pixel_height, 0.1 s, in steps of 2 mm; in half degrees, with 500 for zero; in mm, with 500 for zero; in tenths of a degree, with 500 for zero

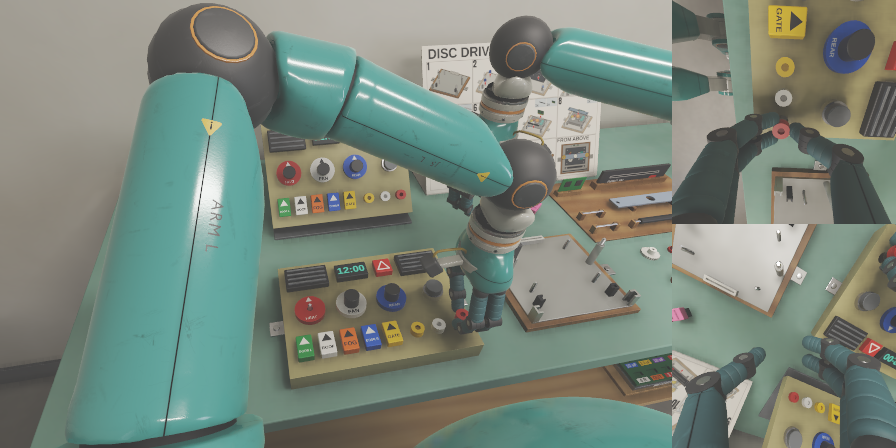R 233 392 508, 0 100 0, -75 0 -66, 40, tips 0 -29 145, 12 28 146, -12 28 146. L 186 460 329, 0 100 0, -19 0 98, 9, tips 0 13 145, 12 -13 147, -12 -13 146. Base. Camera 1319, 1 67 74, 100 -1 0

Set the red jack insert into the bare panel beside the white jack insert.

R473196463500500500499t500500500i500500500m500500500 L460312427499500501491t500494497i500507498m500505498 B500500500
